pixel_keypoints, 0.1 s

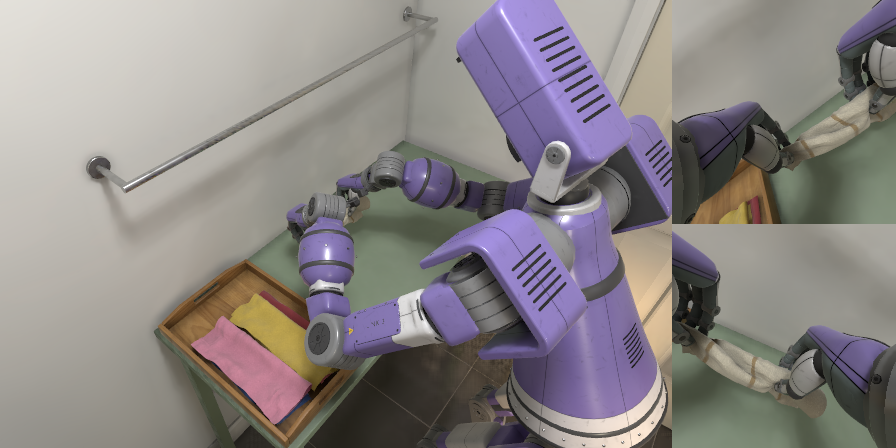R 27 -40 1273, -10 73 67, -66 -56 51, 9, tips 13 34 124, 22 58 126, 4 58 127, -12 50 122. L -73 30 1200, 3 65 76, 66 56 -50, 1, tips 17 -39 123, 21 -58 126, 3 -53 125, -12 -49 121. Base. Camera 972, -2 -74 -68

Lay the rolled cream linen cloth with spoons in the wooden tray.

R514425500511480501506474498t503514496i499490496m500495498r500499500 L468469500473518501470513498t499490497i500507497m500503499r500500500 B500503500
